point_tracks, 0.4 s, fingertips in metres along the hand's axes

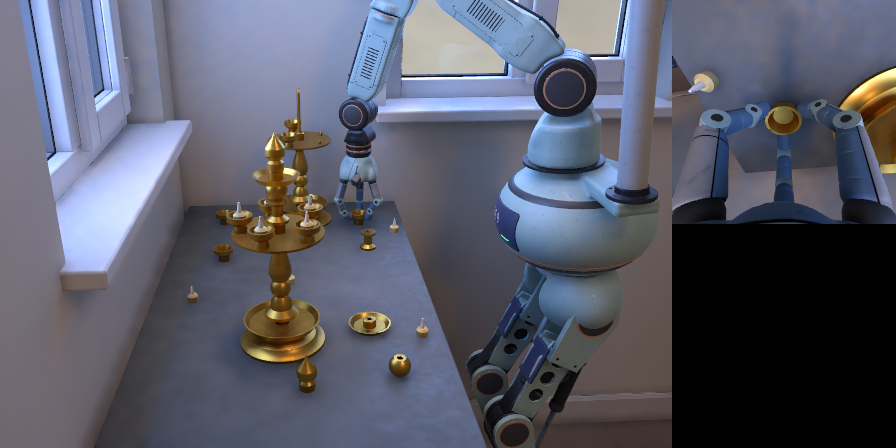R 55 -28 1649, 1 91 40, -82 -22 53, 36, tips 0 -26 146, 22 13 147, -23 13 146. Base. Camera 648, -1 -92 -39
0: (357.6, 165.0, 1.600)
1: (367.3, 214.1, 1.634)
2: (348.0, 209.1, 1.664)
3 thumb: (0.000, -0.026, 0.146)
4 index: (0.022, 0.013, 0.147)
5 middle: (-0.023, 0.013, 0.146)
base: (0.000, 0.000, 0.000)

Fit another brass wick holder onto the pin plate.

0: (357.3, 156.0, 1.589)
1: (364.5, 204.9, 1.627)
2: (350.1, 201.3, 1.649)
3 thumb: (0.000, -0.016, 0.142)
4 index: (0.008, 0.005, 0.140)
5 middle: (-0.009, 0.005, 0.140)
